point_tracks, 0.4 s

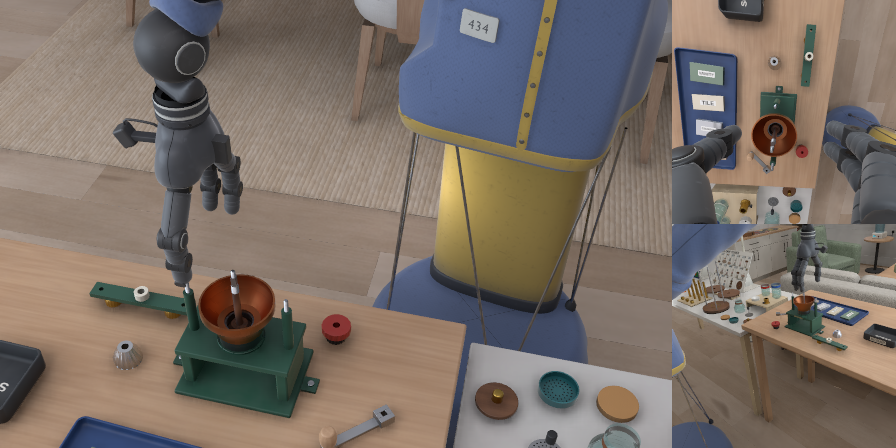R -168 10 1003, 1 74 67, 24 -65 72, 111, tips 0 -68 177, 15 66 179, -15 66 178. Camera 925, 0 -74 -67
0: (188.8, 154.9, 0.922)
1: (181.2, 267.5, 0.956)
2: (219.3, 198.3, 1.050)
3: (0.000, -0.068, 0.177)
4: (0.015, 0.066, 0.179)
5: (-0.015, 0.066, 0.178)

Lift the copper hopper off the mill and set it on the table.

0: (219.5, 187.0, 0.919)
1: (211.0, 299.2, 0.952)
2: (246.7, 226.8, 1.047)
